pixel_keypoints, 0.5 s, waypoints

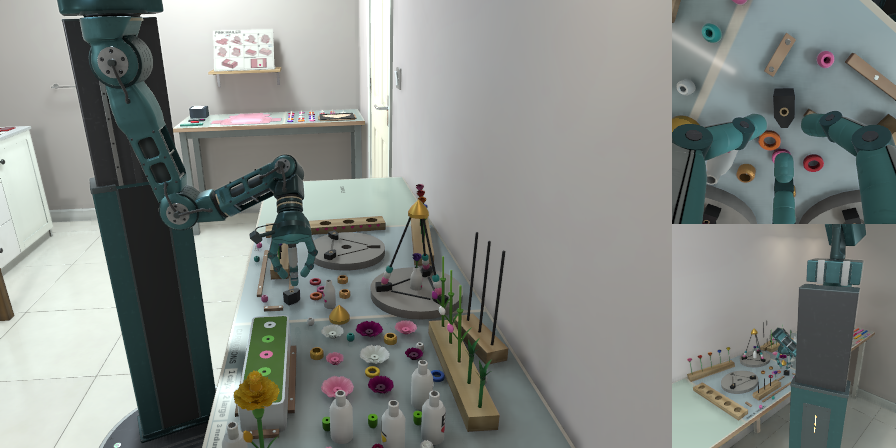R -99 119 1214, 3 93 36, -10 -36 93, 36, tips 0 -26 153, 23 13 152, -23 13 152. Base. Camera 620, -3 -93 -36

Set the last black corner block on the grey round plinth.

R455526512459605510457586514i500500500m500500500 B500500500
